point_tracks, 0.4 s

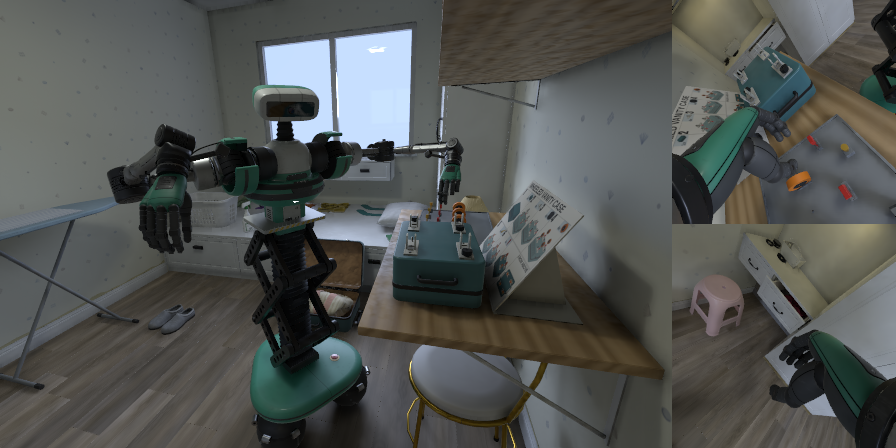R -313 36 655, 5 95 30, 7 30 -95, 42, tips 15 18 125, 21 75 125, 4 76 125, -12 76 122, -28 78 109. L 428 -96 1271, 3 96 29, 43 -27 86, 36, tips 15 -21 124, 24 -72 125, 7 -73 125, -10 -40 66, -22 -39 59. Base. Camera 1336, -4 -95 -30
0: (168.7, 182.1, 0.619)
1: (186.5, 235.4, 0.685)
2: (174.9, 246.1, 0.626)
3: (0.015, 0.018, 0.125)
4: (0.021, 0.075, 0.125)
5: (0.004, 0.076, 0.125)
6: (-0.012, 0.076, 0.122)
7: (-0.028, 0.078, 0.109)
10: (445.4, 168.1, 1.237)
11: (444.5, 197.2, 1.295)
12: (442.4, 200.2, 1.247)
13: (0.015, -0.021, 0.124)
14: (0.024, -0.072, 0.125)
15: (0.007, -0.073, 0.125)
16: (-0.010, -0.040, 0.066)
17: (-0.022, -0.039, 0.059)
base: (0.000, 0.000, 0.000)

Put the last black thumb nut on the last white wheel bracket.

0: (168.6, 182.3, 0.619)
1: (186.5, 235.6, 0.685)
2: (174.8, 246.3, 0.625)
3: (0.015, 0.019, 0.124)
10: (447.4, 170.2, 1.263)
11: (444.2, 198.5, 1.324)
12: (446.9, 201.7, 1.271)
15: (0.006, -0.072, 0.125)
17: (-0.021, -0.039, 0.059)
